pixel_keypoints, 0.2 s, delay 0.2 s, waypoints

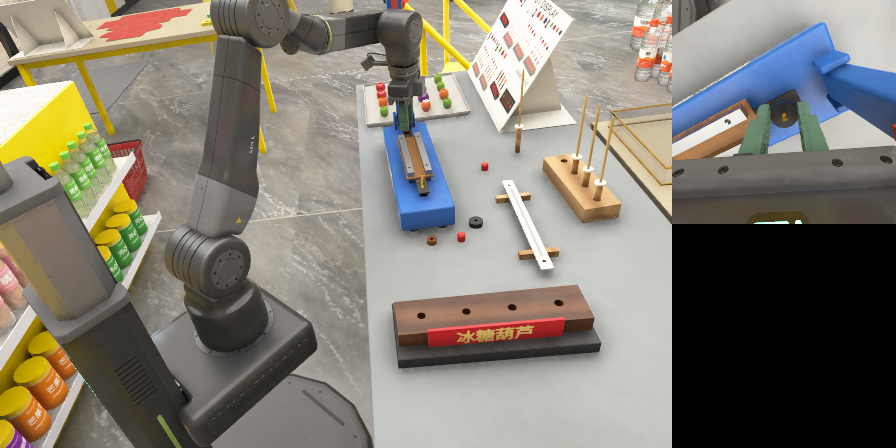R 169 -245 1220, 14 75 64, 36 -64 68, 27. Base. Camera 664, -15 -79 -60

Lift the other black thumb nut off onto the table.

R565276497571348506566343492 B500500500
